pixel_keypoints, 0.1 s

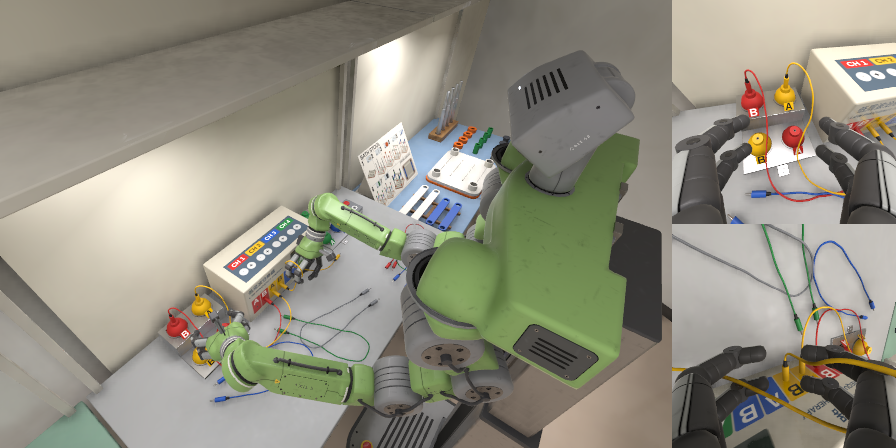R -113 177 1095, -31 90 30, -51 10 -85, 33, tips 19 -25 130, 18 25 130, -18 25 130, -18 -24 130. L -308 273 889, -53 -3 85, 77 -43 47, 77, tips 18 47 147, 18 -46 147, -18 -46 147, -18 47 147. Base. Camera 977, 3 -73 -68

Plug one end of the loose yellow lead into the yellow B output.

R476531498471576502459584494t500499500i500500500m500500500r500500500 L393677500399639502363673498t500501499i500500500m500500500r500500500 B500500500
